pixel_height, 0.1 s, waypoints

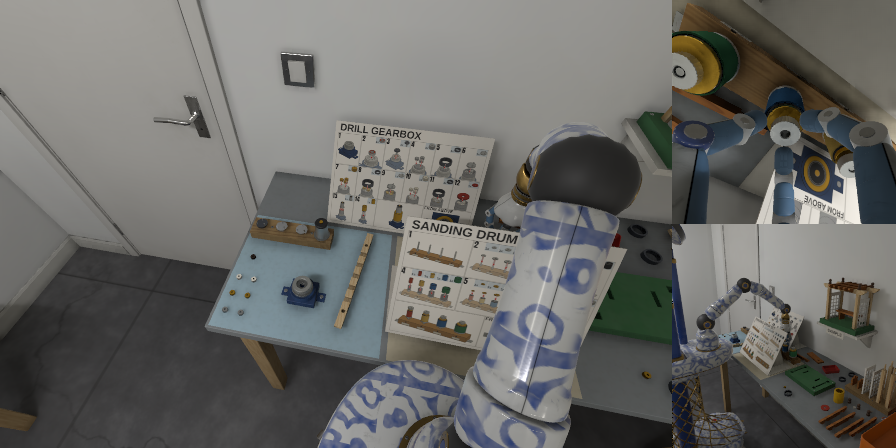R 415 665 491, 1 100 1, -99 1 12, 34, tips 0 -26 146, 22 12 146, -22 12 147. Base. Camera 780, 0 78 63, 100 0 0

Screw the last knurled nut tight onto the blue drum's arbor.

R497237114500500500488t500507500i495497501m507496500 B500500500
